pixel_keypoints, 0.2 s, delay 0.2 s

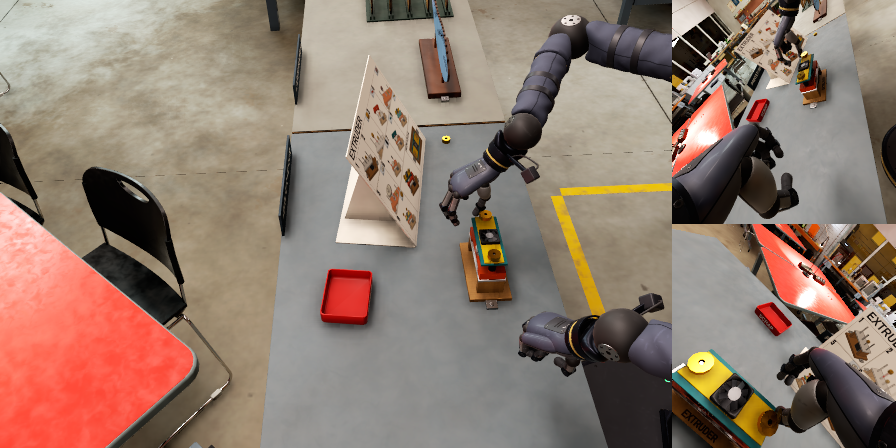R 283 -17 1360, 7 71 70, -99 16 -6, 34, tips 5 23 124, 24 72 126, 6 72 125, -10 40 66, -22 39 60. L 355 226 1054, 7 71 70, 57 55 -62, 13, tips 18 -27 106, 17 -67 107, 6 -44 74, -10 -40 66, -22 -39 60. Base. Camera 1923, -7 -71 -70

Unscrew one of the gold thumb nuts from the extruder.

R644428493652489494626494493t513499501i500500500m500500500r500500499l500500500 L721633500718709499700686501t500500500i501500500m500500500r500500500l500500500 B500500501
